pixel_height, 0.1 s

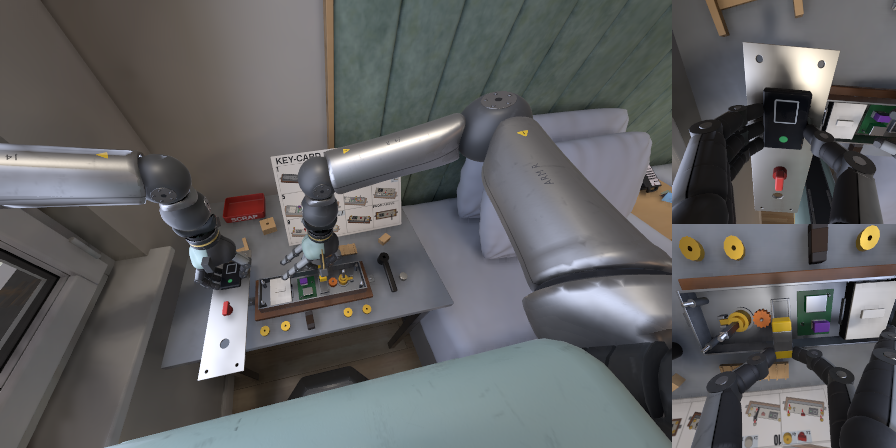R -41 567 317, -4 100 -1, -98 -4 -22, 14, tips 0 -17 144, 23 102 130, 0 15 146, -23 102 129. L -274 532 268, -1 100 -6, 98 2 19, 44, tips 0 31 144, 23 -30 146, 0 -30 146, -23 -30 146. Base. Camera 654, 0 77 64, 100 0 0

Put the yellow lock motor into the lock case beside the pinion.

R320265086502500498486t500515494i500500500m500479491r500500500 L229274124500500500485t500468489i500516497m500519494r500519494 B500500500
